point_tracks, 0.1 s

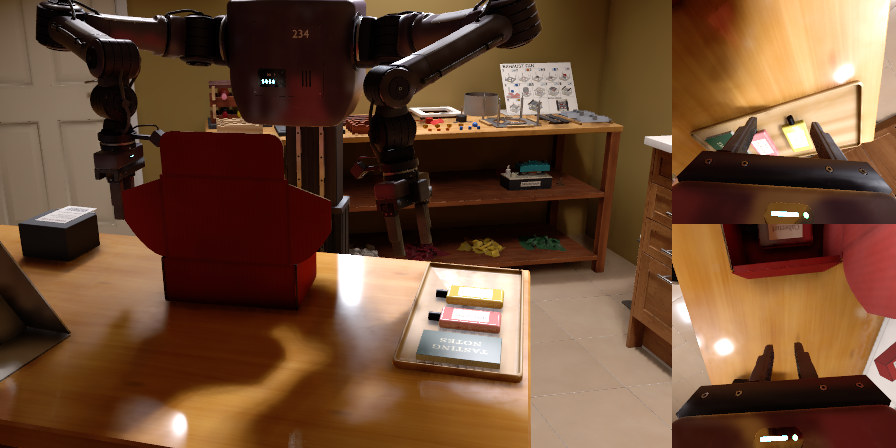R -405 -26 1357, 0 95 31, -18 30 -94, 29. L 139 35 1282, 18 97 16, 64 -24 73, 76. Base. Camera 1445, 0 -95 -31
0: (117.7, 147.6, 1.320)
1: (129.7, 205.6, 1.380)
2: (117.9, 212.9, 1.334)
10: (400.4, 177.4, 1.263)
11: (426.0, 235.6, 1.317)
12: (396.2, 249.4, 1.246)
base: (0.000, 0.000, 0.000)

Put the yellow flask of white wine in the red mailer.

0: (117.6, 147.9, 1.319)
1: (129.5, 205.9, 1.379)
2: (117.8, 213.3, 1.333)
10: (430.4, 190.5, 1.244)
11: (450.7, 246.5, 1.310)
12: (435.3, 263.9, 1.227)
